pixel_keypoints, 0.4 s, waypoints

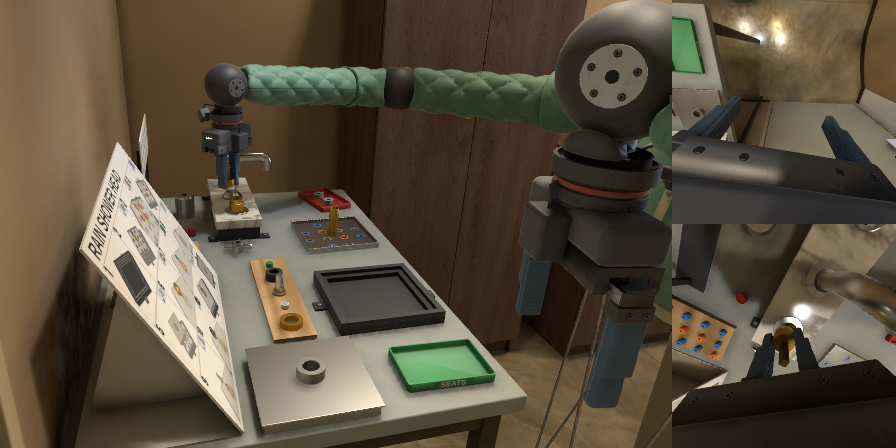R -238 -96 1186, -5 92 39, 50 -31 81, 26. L 181 93 429, -4 92 38, 9 38 -92, 110. Base. Camera 493, 5 -92 -38

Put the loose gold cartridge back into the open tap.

R399360498397442507403439489 L756461499 B500500500
